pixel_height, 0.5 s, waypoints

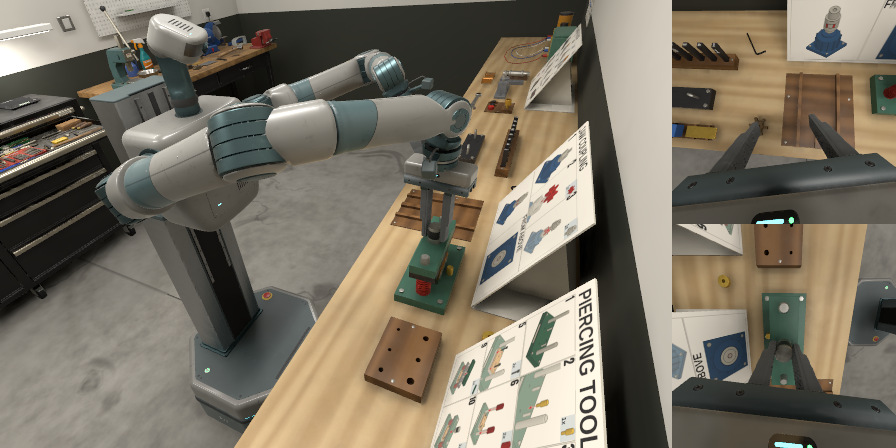R 166 500 619, 0 100 0, -82 0 58, 29. L 222 501 975, 42 90 -12, -26 0 -96, 91. Base. Camera 629, -6 59 80, 100 10 0

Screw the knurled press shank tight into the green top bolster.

R434231129500516500471 L427155128 B500500500
